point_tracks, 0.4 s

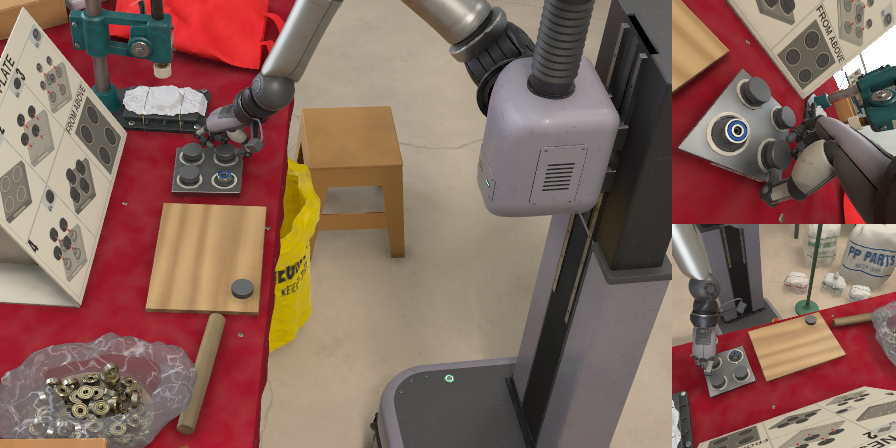R -196 -126 1988, 1 63 78, -94 -25 22, 27, tips 13 12 91, 13 67 92, 5 36 61, -8 34 54. Base. Camera 1322, 4 -72 -70
0: (218.2, 103.8, 1.894)
1: (236.8, 154.9, 1.982)
2: (212.2, 148.6, 1.993)
3: (0.013, 0.012, 0.091)
4: (0.013, 0.067, 0.092)
5: (0.005, 0.036, 0.061)
6: (-0.008, 0.034, 0.054)
base: (0.000, 0.000, 0.000)

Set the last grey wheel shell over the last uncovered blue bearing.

0: (217.8, 96.1, 1.880)
1: (236.7, 148.0, 1.968)
2: (211.8, 141.6, 1.979)
3: (0.013, 0.012, 0.090)
5: (0.005, 0.037, 0.062)
6: (-0.008, 0.034, 0.055)
